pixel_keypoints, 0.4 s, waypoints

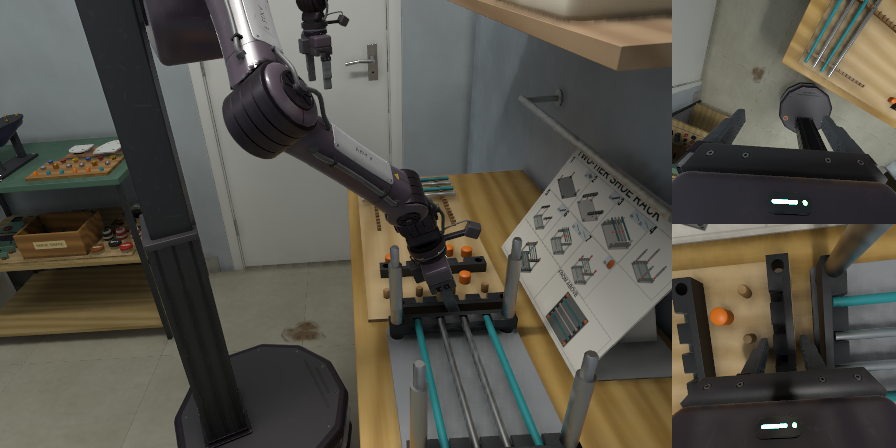R 224 151 925, 42 79 45, 0 50 -87, 45. L -46 -399 1312, 8 87 49, 39 43 -81, 110. Base. Camera 634, -8 -87 -49

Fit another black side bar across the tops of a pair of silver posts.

R593544500610603489615623511 L479216500 B500500500
